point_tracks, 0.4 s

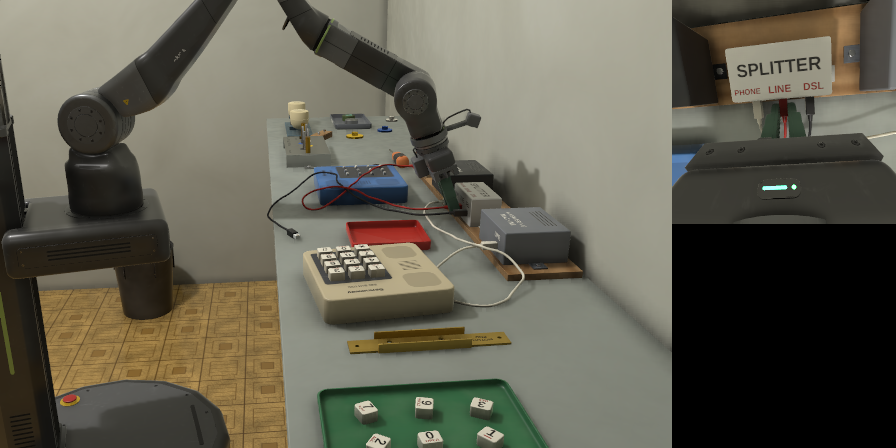R 224 -41 1330, 36 86 37, 11 36 -93, 11. Base. Camera 1242, 0 -94 -33
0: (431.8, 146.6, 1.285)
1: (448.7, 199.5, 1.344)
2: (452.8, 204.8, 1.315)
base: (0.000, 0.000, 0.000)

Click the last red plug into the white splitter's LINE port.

0: (430.9, 145.3, 1.284)
1: (447.0, 197.4, 1.348)
2: (452.5, 204.6, 1.309)
base: (0.000, 0.000, -0.001)
